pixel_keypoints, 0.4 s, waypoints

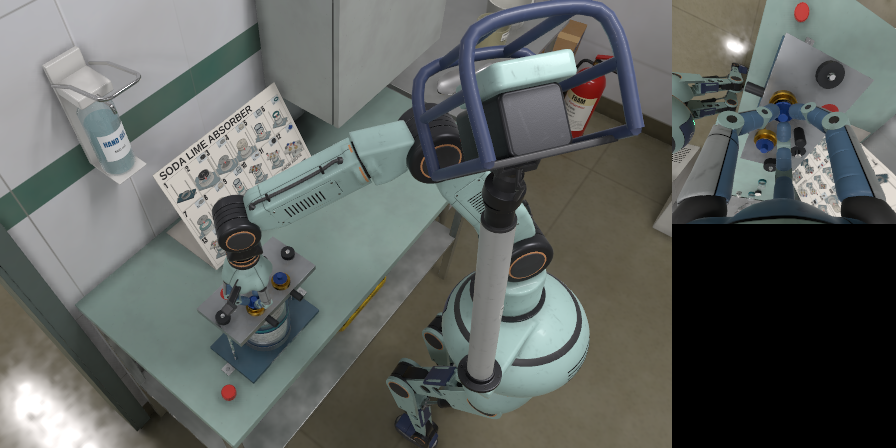R -167 149 1176, 0 60 80, -71 -56 42, 15, tips 0 -15 147, 13 8 147, -14 8 147. Base. Camera 1283, 0 -60 -80

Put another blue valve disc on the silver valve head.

R410564505420615508414607502t500510495i486492492m513492493 B500500500
